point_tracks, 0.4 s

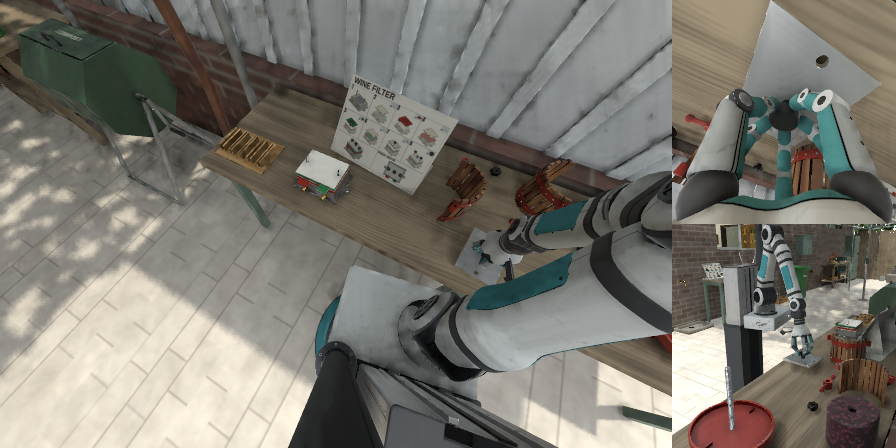R 501 96 733, 24 30 92, -49 -78 38, 30, tips 0 -23 146, 23 -7 147, 14 19 146, -13 19 146, -22 -7 146. Base. Camera 778, 0 -43 -90
0: (504.8, 244.8, 0.623)
1: (493.9, 258.9, 0.724)
2: (482.3, 246.1, 0.743)
3: (0.000, -0.023, 0.146)
4: (0.023, -0.007, 0.147)
5: (0.014, 0.019, 0.146)
6: (-0.013, 0.019, 0.146)
7: (-0.022, -0.007, 0.146)
base: (0.000, 0.000, 0.000)

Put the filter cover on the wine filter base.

0: (508.9, 242.3, 0.606)
1: (495.3, 255.0, 0.710)
2: (486.9, 245.9, 0.724)
3: (0.000, -0.004, 0.135)
4: (-0.005, 0.001, 0.128)
5: (-0.002, -0.003, 0.129)
6: (0.003, -0.005, 0.129)
7: (0.005, 0.001, 0.128)
